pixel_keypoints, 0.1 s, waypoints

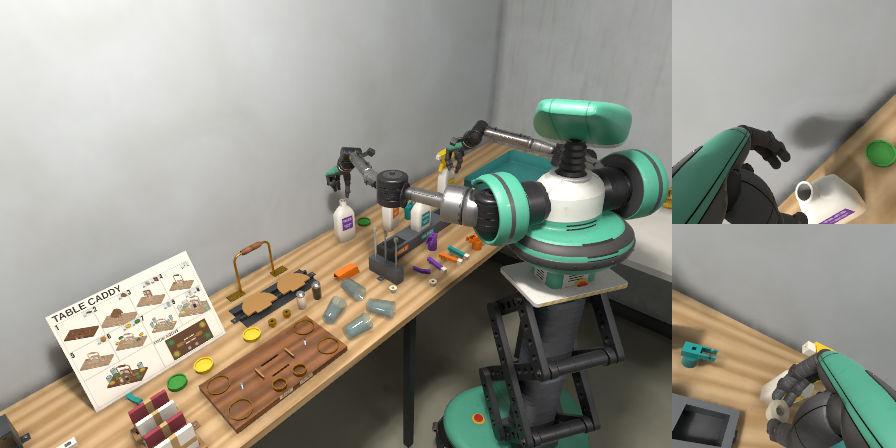R 484 -230 1958, 6 84 54, -47 -46 76, 18, tips 15 28 124, 23 61 125, 6 63 126, -10 43 56, -22 42 51. L 24 -130 1875, 6 85 52, 53 41 -74, 58, tips 15 -10 124, 24 -83 125, 6 -83 126, -10 -40 66, -21 -39 59. Base. Camera 1100, -7 -85 -52

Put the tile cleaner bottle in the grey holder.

R618375500618417503614414497t502520494i498488496m500490495r500500500l501499501 L504422511509467514502457507t500492500i500509500m500510499l500500500 B500501500
